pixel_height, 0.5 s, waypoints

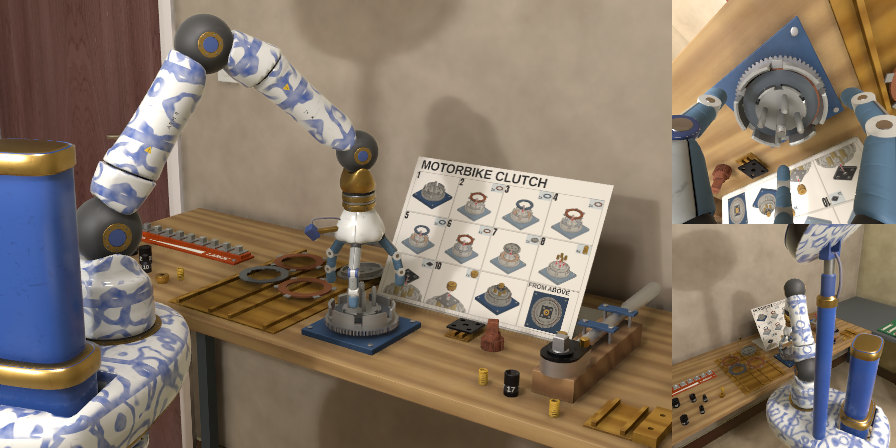R 44 607 1667, 3 100 3, 21 -4 98, 132, tips 0 -74 147, 64 37 147, -64 36 147. Base. Camera 693, 0 28 96, 100 0 0

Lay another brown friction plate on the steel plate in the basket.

R348257115519537491510t500486497i512507496m488508496
